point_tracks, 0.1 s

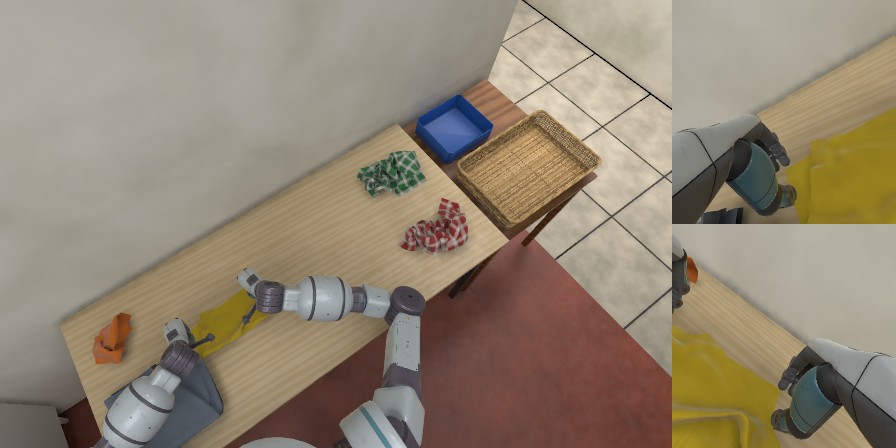R -292 235 1503, -1 38 93, -64 -71 28, 33, tips 21 31 154, 30 84 155, 6 84 155. L -506 390 1442, 2 42 91, 69 65 -32, 32, tips 21 -32 153, 30 -84 155, 6 -84 154. Base. Camera 1500, -4 -43 -90
0: (247.4, 280.1, 1.392)
1: (257.8, 294.1, 1.495)
2: (249.2, 282.9, 1.510)
3: (0.021, 0.031, 0.154)
4: (0.030, 0.084, 0.155)
5: (0.006, 0.084, 0.155)
10: (175.0, 330.0, 1.333)
11: (192.3, 342.1, 1.434)
12: (183.6, 331.0, 1.450)
13: (0.021, -0.032, 0.153)
14: (0.030, -0.084, 0.155)
15: (0.006, -0.084, 0.154)
base: (0.000, 0.000, 0.000)

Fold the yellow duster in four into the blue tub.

0: (242.8, 278.6, 1.398)
1: (253.9, 293.3, 1.501)
2: (245.4, 282.1, 1.517)
5: (0.006, 0.085, 0.155)
10: (175.8, 330.4, 1.337)
11: (193.0, 342.4, 1.437)
12: (184.3, 331.2, 1.454)
13: (0.021, -0.031, 0.153)
